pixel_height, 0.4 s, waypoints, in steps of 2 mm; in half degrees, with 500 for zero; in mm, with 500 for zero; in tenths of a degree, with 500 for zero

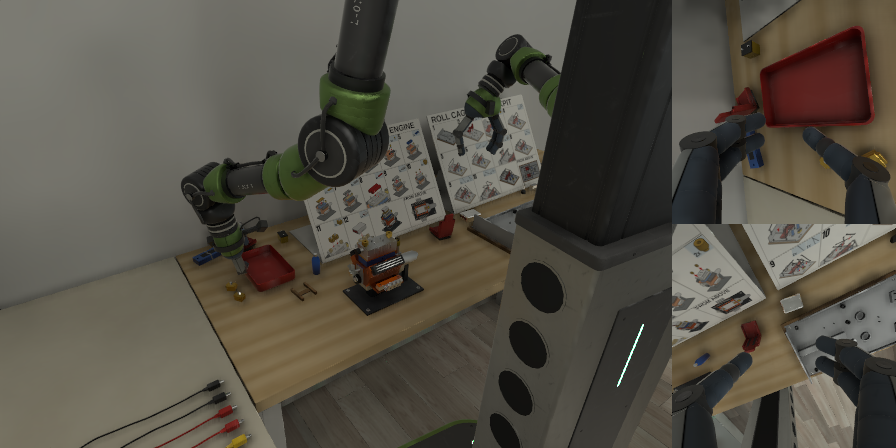R 356 410 1096, 0 100 0, 98 0 19, 65, tips 0 -42 145, 12 40 146, -12 40 146. L -237 566 865, 2 77 64, 24 62 -75, 38, tips 0 28 145, 12 -27 147, -12 -27 146. Base. Camera 1421, -1 50 87, 100 3 0

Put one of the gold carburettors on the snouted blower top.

R476148506500500500501t500500500i500500500m500500500 L251251431506571531499t500500500i500500499m500500500
